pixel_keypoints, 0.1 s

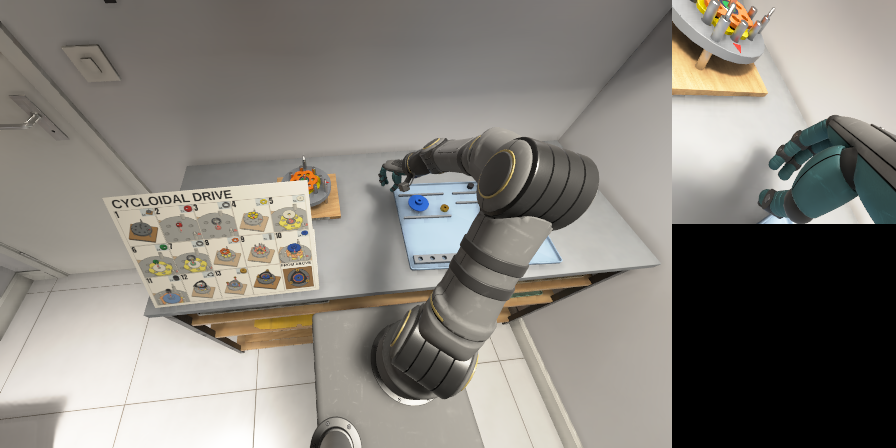R 157 -115 791, -1 55 84, -56 -69 45, 19, tips 12 24 104, 20 55 106, 6 55 105. Base. Head -6 57. Camera 691, 0 -55 -83

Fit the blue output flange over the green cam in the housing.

R582404510575456505567440513t500500500i500501500 B500500500
